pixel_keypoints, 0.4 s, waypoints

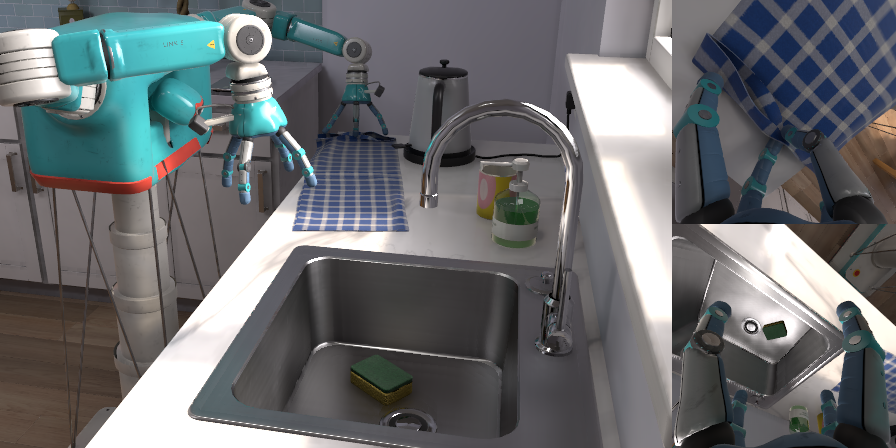R -104 -67 1171, 14 92 36, 38 -38 84, 126, tips 0 -72 123, 73 0 123, 0 73 123, -73 0 123. L 54 -248 2073, -1 99 12, -5 12 -99, 2, tips 0 5 124, 79 0 120, 0 -10 125, -83 0 119. Camera 1506, 0 -92 -39

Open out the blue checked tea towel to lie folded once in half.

R418318500t500499500i500500500m500500500r500500500 L530293497529362507529360503t500491495i500500500m500513493r496500496
